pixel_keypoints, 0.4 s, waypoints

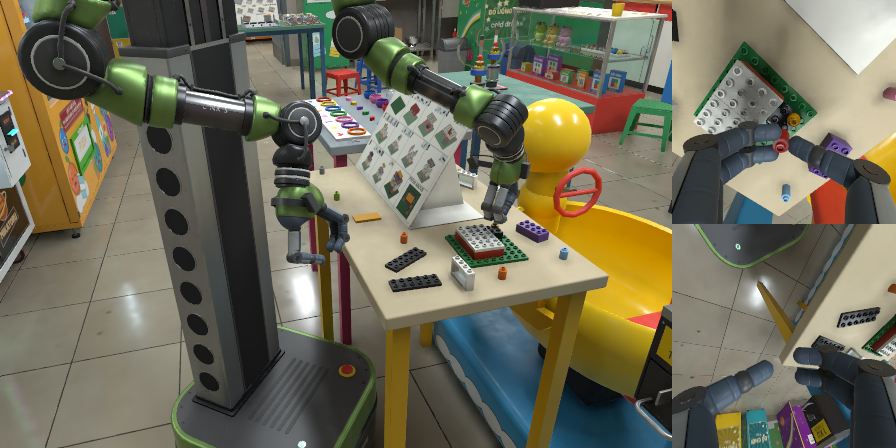R -11 59 878, 46 81 38, 64 -59 49, 19, tips 0 -19 130, 12 17 131, -12 17 131. L 349 -10 1051, 0 91 42, 66 -32 68, 6, tips 0 12 129, 12 -11 131, -12 -12 130. Base. Camera 542, -3 -89 -46

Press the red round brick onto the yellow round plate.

R460465500487557501499539498t500500500i500500500m500500500 L670420506663498504660502508t500498500i500502499m500503499 B500500500
